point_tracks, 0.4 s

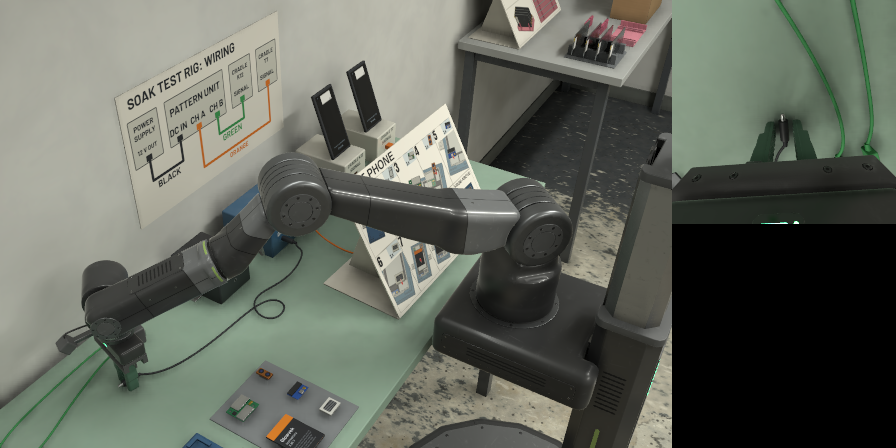R -385 286 1393, 0 80 60, -67 -44 59, 22. Base. Camera 1074, -1 -80 -60
0: (115.5, 331.4, 1.321)
1: (132.9, 384.0, 1.380)
2: (121.4, 371.2, 1.405)
base: (0.000, 0.000, 0.000)

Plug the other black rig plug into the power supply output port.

0: (115.8, 331.4, 1.321)
1: (130.2, 380.6, 1.387)
2: (124.7, 374.5, 1.399)
